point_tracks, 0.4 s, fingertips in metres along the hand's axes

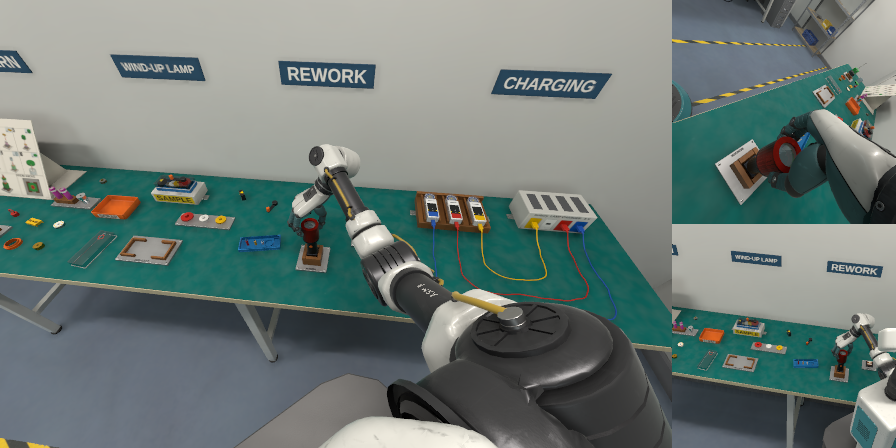R -76 13 805, 1 67 75, -95 24 -21, 42, tips 14 17 124, 24 74 125, 5 74 125, -10 43 56, -22 42 51. Base. Head -34 47. Camera 758, 0 -67 -74
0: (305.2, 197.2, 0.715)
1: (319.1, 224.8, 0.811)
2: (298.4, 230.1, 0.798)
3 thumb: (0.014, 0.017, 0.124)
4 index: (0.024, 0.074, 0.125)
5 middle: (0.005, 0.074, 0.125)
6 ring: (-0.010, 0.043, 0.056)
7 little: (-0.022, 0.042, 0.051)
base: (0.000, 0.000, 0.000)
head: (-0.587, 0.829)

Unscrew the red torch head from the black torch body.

0: (305.3, 197.1, 0.716)
1: (314.6, 223.0, 0.816)
2: (302.8, 232.5, 0.792)
3 thumb: (0.015, 0.023, 0.123)
4 index: (0.023, 0.071, 0.125)
5 middle: (0.005, 0.072, 0.124)
7 little: (-0.021, 0.041, 0.052)
